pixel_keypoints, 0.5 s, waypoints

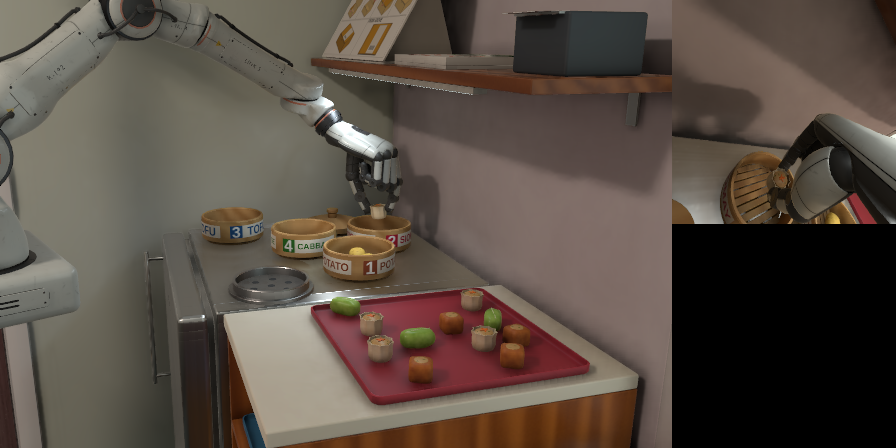R 92 -43 1489, 13 97 22, 95 -6 -30, 15, tips 21 41 177, 21 90 178, 10 64 91, -14 60 81, -31 59 74. Base. Camera 440, 0 -97 -26

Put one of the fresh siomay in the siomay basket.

R534420509536500507545499510t501507499i501494499m500500500r500500500l501500500 B500500500
